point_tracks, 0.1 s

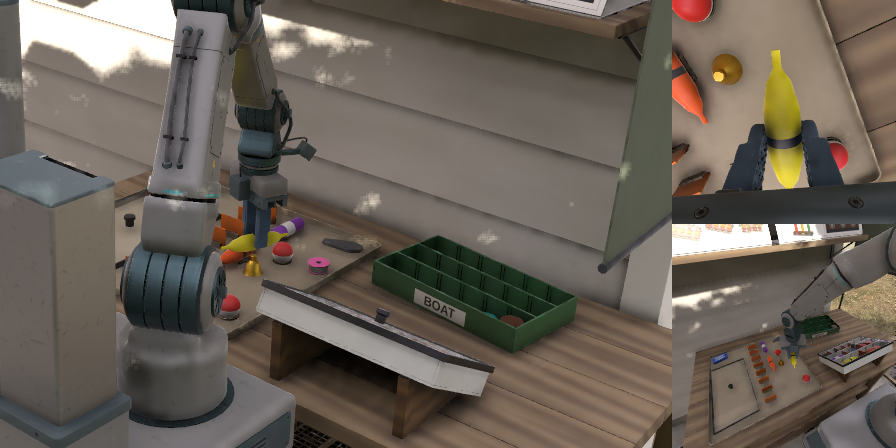R -135 21 1850, -8 91 41, 56 38 -73, 27. Base. Camera 895, 7 -91 -41
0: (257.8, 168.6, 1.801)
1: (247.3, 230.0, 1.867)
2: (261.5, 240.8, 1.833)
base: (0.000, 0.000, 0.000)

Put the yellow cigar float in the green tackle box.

0: (300.4, 171.9, 1.804)
1: (291.9, 233.5, 1.870)
2: (300.7, 243.7, 1.836)
